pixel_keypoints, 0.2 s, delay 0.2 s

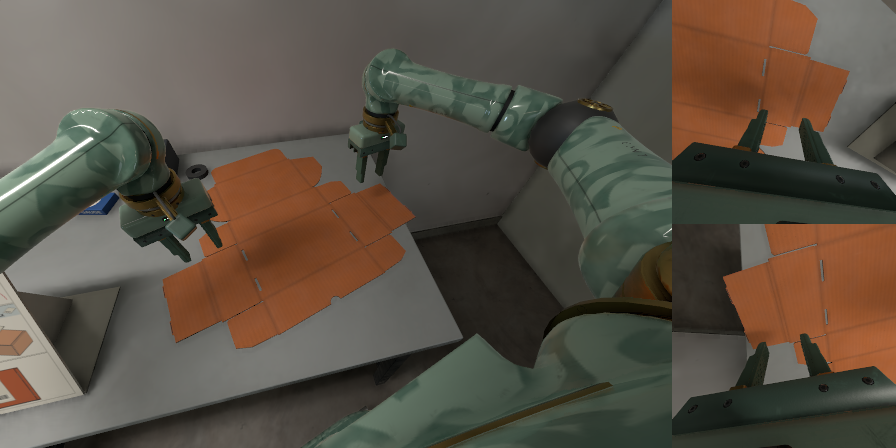R 81 -120 617, -4 66 75, -86 36 -37, 45. L -238 41 458, 5 62 78, -86 43 -29, 45. Base. Camera 501, 0 -63 -77

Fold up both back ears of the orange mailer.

R517358597522417582501428583 L327455702346526671376504663 B500500500
